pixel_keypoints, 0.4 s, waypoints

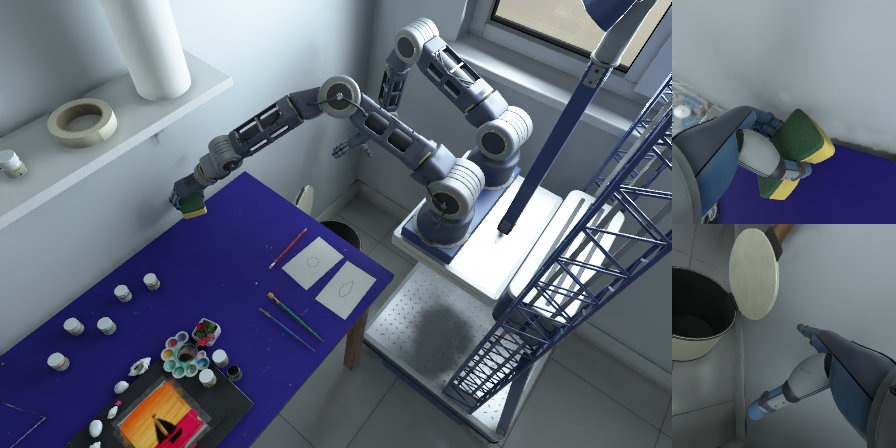R 80 -261 1660, 5 58 81, -99 10 -1, 81, tips 13 -11 103, 22 120 82, 4 129 86, -15 122 82. L -417 -68 1218, -18 54 82, 93 -17 32, 45, tips 13 -8 105, 17 -66 106, 3 -65 105, -11 -62 102. Camera 1796, 3 -59 -81

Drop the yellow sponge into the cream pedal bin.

R519363500t500500500i500502496m500501499r500500500 L356419505369459502351462507t499492500i500503500m500502500r500503499
